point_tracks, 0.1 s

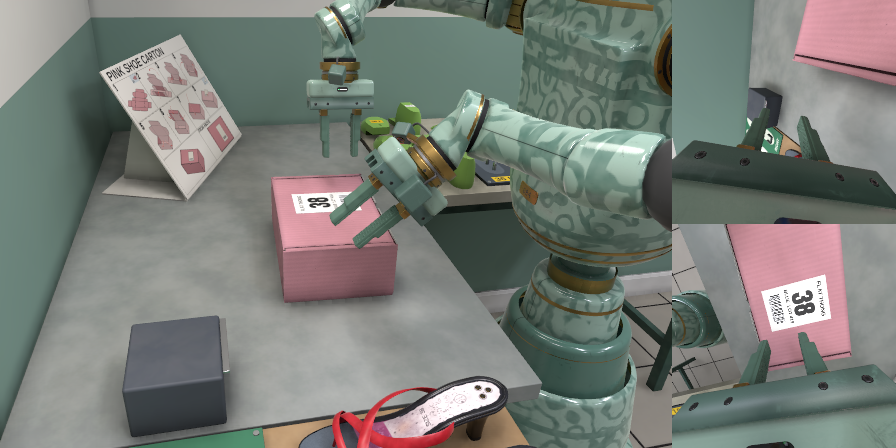R 7 -132 1005, 0 96 29, -99 5 -16, 40. L 20 4 759, -76 62 21, 63 62 46, 40. Base. Camera 534, 3 -88 -47
0: (339.0, 79.5, 0.971)
1: (355.5, 148.4, 1.010)
2: (322.4, 149.4, 1.000)
10: (419.9, 169.2, 0.734)
11: (363.3, 239.7, 0.772)
12: (335.6, 212.1, 0.745)
base: (0.000, 0.000, 0.000)

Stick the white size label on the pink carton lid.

0: (328.7, 60.0, 1.001)
1: (345.2, 127.5, 1.041)
2: (313.0, 128.3, 1.031)
10: (419.6, 169.4, 0.734)
11: (363.1, 239.9, 0.773)
12: (335.3, 212.3, 0.745)
